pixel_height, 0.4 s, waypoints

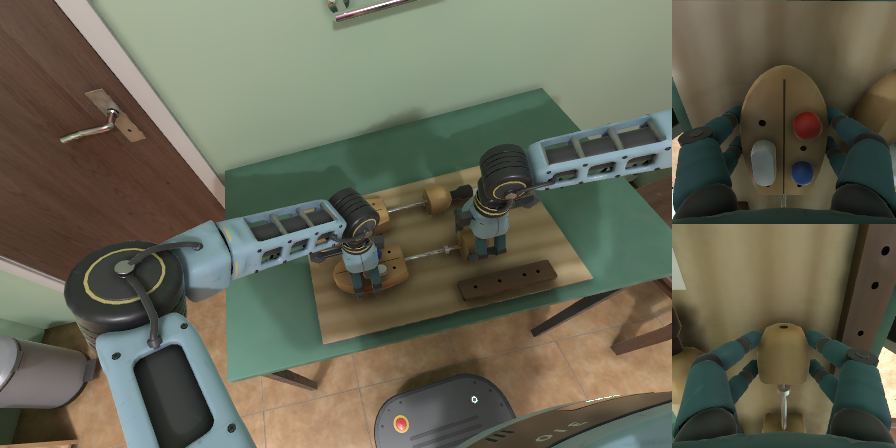R 200 631 318, 1 100 0, 21 0 -98, 43, tips 19 -30 130, 19 29 131, -19 33 131, -19 -34 131. L -41 639 269, 0 100 0, -20 0 98, 79, tips 19 47 131, 19 -48 132, -19 -50 131, -19 51 131. Base. Camera 677, -13 85 52, 99 15 0

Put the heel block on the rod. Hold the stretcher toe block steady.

R460243047500500500485t500510498i500482496m500477494r500524494 L362269038500500500485t500486500i500523499m500527500r500473500 B500500500
